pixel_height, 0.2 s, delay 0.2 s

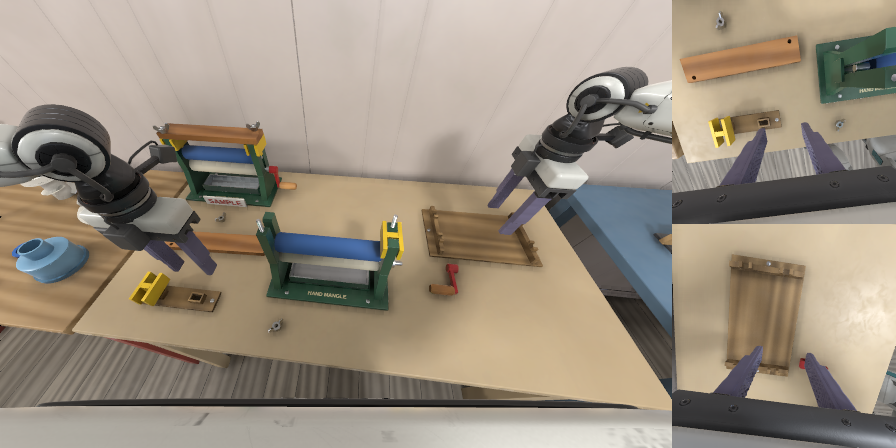R 382 389 342, 0 100 0, -12 0 -99, 70. L -277 386 213, 1 100 0, 99 -1 -11, 58. Base. Camera 548, 0 77 63, 100 0 0

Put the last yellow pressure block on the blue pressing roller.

R500215159500500500500 L148270136500500501500 B500500500
